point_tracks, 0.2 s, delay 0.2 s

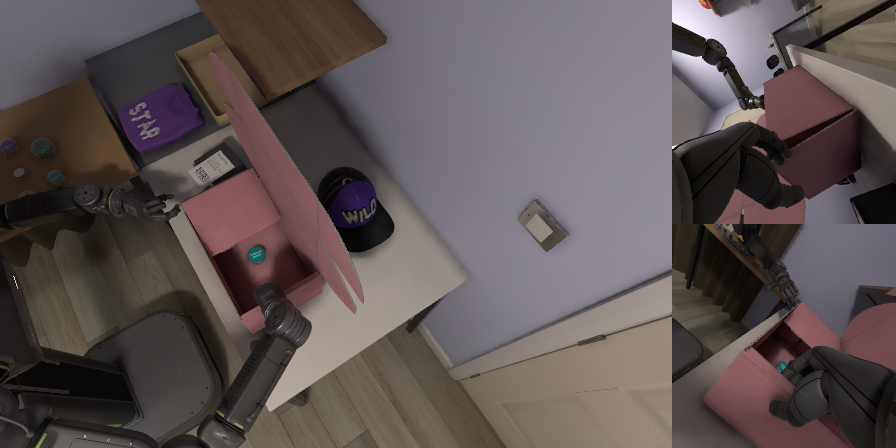R -163 194 1034, -5 36 93, -54 -79 28, 10, tips 12 27 104, 20 49 105, 5 48 106, -8 34 51, -18 33 46. L -437 -56 1162, 84 -35 41, -53 -68 51, 34, tips 13 -16 105, 20 -63 105, 5 -62 105, -8 -34 56, -17 -33 50. Base. Camera 1169, 0 -41 -91
0: (260.7, 293.7, 0.922)
1: (269.6, 309.6, 1.030)
2: (263.4, 299.0, 1.038)
3: (0.012, 0.027, 0.104)
4: (0.020, 0.049, 0.105)
5: (0.005, 0.048, 0.106)
6: (-0.008, 0.034, 0.051)
7: (-0.018, 0.033, 0.046)
10: (125.2, 217.6, 1.112)
11: (168.5, 195.8, 1.176)
12: (175.3, 208.9, 1.148)
13: (0.013, -0.016, 0.105)
14: (0.020, -0.063, 0.105)
15: (0.005, -0.062, 0.105)
16: (-0.008, -0.034, 0.056)
17: (-0.017, -0.033, 0.050)
base: (0.000, 0.000, 0.000)

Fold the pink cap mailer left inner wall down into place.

0: (260.7, 293.6, 0.922)
1: (268.6, 307.8, 1.031)
2: (264.4, 300.7, 1.036)
3: (0.012, 0.032, 0.102)
4: (0.020, 0.048, 0.105)
5: (0.005, 0.044, 0.104)
7: (-0.017, 0.033, 0.046)
10: (125.1, 220.9, 1.107)
11: (168.9, 199.3, 1.170)
12: (175.5, 212.8, 1.144)
13: (0.012, -0.016, 0.105)
14: (0.020, -0.062, 0.106)
17: (-0.018, -0.033, 0.050)
